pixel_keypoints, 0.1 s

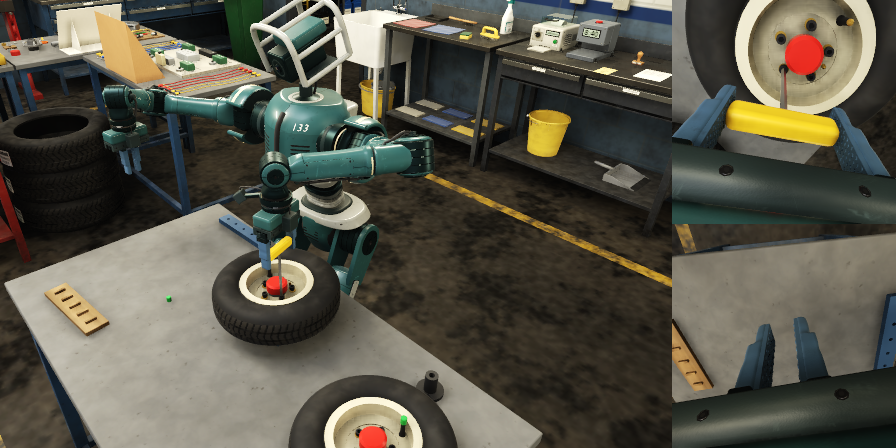R -582 -161 1540, 0 85 52, 65 -39 65, 20. L -129 66 1212, -1 85 53, 51 -45 74, 84. Base. Camera 922, 1 -85 -53

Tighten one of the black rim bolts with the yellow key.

R289356500 L440477502455531499429560507 B500500500
